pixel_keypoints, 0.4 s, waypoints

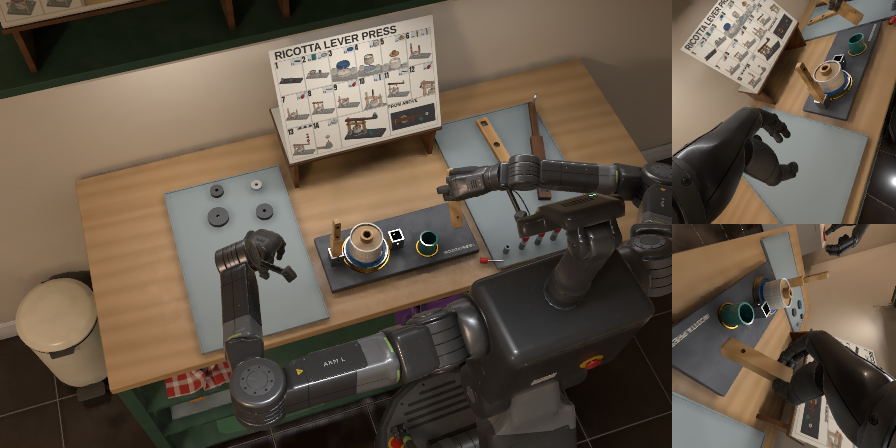R 293 -85 1864, -18 -6 98, -95 26 -16, 18, tips 15 31 124, 22 64 126, 5 63 125, -10 43 56, -22 42 51. L -146 91 1688, -1 51 86, -34 80 -49, 39, tips 15 -20 124, 24 -73 125, 6 -74 126, -10 -40 66, -22 -39 59. Base. Camera 1708, 1 -51 -86

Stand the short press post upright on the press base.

R604497476590460467581464468t503533486i498482493m500483493r500499501l500500500 L431520500t500500500i500501500m500501500r500500500l500500500 B500500500
